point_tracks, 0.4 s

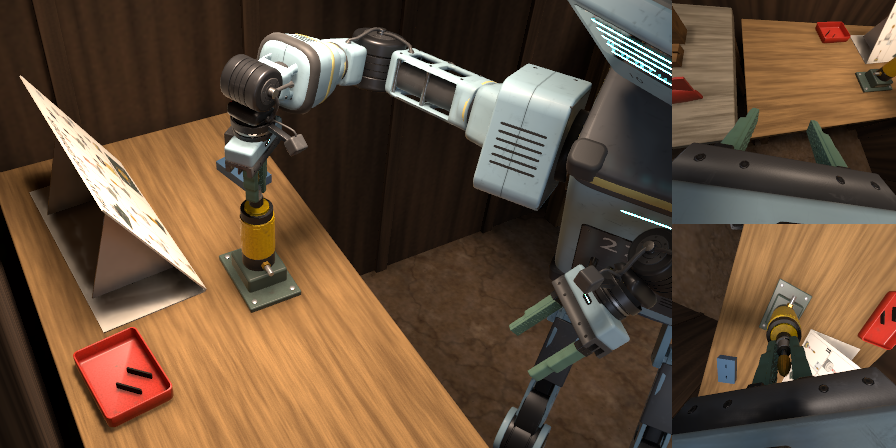R -133 -57 1327, -4 73 68, -37 62 -69, 17. L 263 169 1084, -73 58 37, -16 -67 72, 68. Base. Camera 1078, 4 -73 -68
0: (252.5, 130.3, 1.245)
1: (259.8, 182.3, 1.340)
2: (249.9, 195.5, 1.314)
10: (604.0, 299.8, 1.040)
11: (517.9, 322.8, 1.116)
12: (539.9, 373.6, 1.053)
base: (0.000, 0.000, 0.000)

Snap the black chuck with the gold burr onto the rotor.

0: (252.6, 130.3, 1.245)
1: (262.9, 178.2, 1.348)
2: (246.7, 199.9, 1.306)
10: (604.6, 299.9, 1.040)
11: (518.4, 322.9, 1.116)
12: (540.4, 373.7, 1.053)
